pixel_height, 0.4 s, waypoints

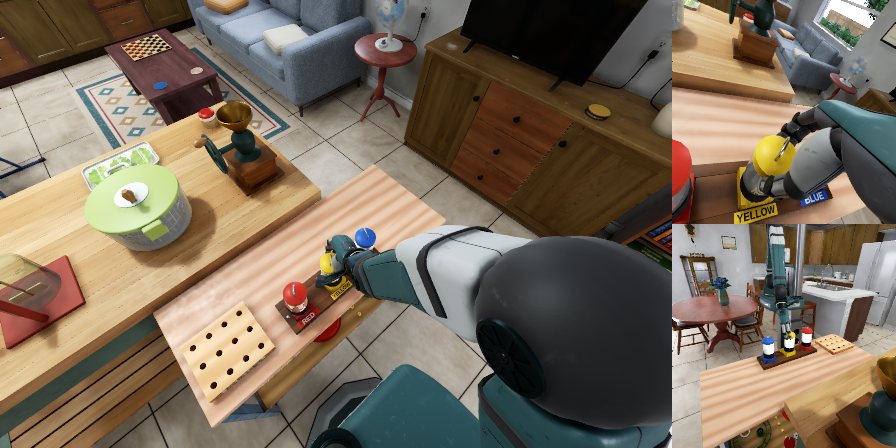R -9 671 314, -26 96 1, -7 -2 100, 49, tips 14 15 124, 24 79 126, 6 78 125. Base. Head 50 57. Camera 805, 0 84 54, 100 0 0

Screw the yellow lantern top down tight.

R332263133504538541503t500498500i500503500m500502500 B500500500
